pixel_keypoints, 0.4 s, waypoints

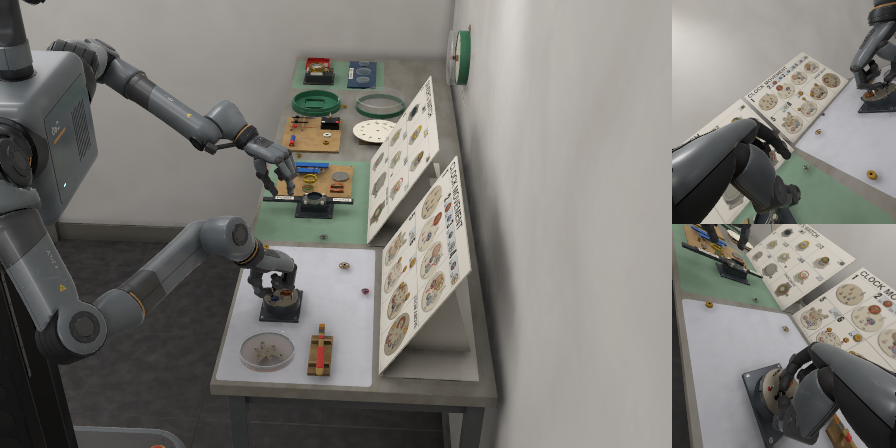R -130 145 1693, -1 84 55, 85 -29 44, 0, tips 17 32 108, 25 54 109, 6 44 67, -13 42 60. L -127 -84 1914, 32 87 36, -83 7 55, 22, tips 16 -20 124, 26 -72 125, 6 -44 75, -13 -41 66. Base. Camera 1092, 1 -84 -55

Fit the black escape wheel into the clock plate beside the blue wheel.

R436532501433605500443598501t501502499i500498499m500500500r500500500 L429378500438448501454445499t500501500i500501500m500500500r500500499 B500500500
